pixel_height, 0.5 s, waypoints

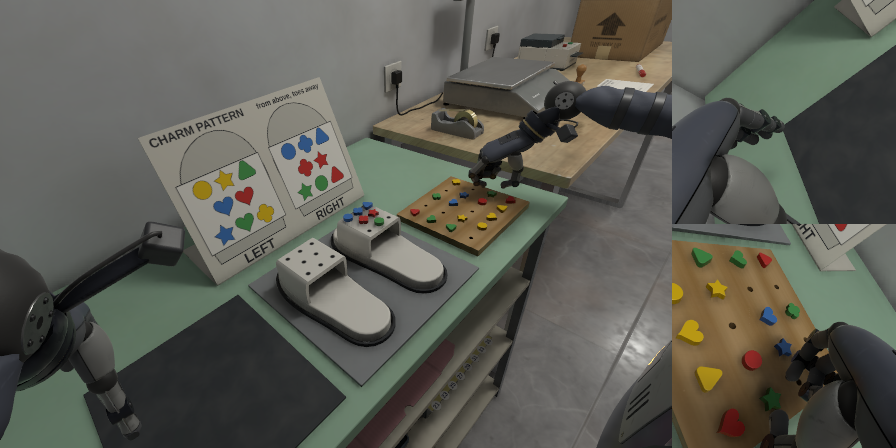R 317 457 733, -3 100 1, -98 -3 18, 17, tips 17 25 107, 17 69 107, 7 44 74, -10 40 66, -21 39 60. L -257 316 204, 0 100 0, 68 0 -73, 96, tips 15 12 123, 21 -103 125, 4 -106 126, -13 -107 121, -28 -104 102. Camera 491, -6 58 81, 100 10 0

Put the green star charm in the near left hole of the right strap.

R490196012500500500501t500500500i500500500m500500500r500500500l500500500 L109382175t500499500i500499500m500500500r500500500l500500500
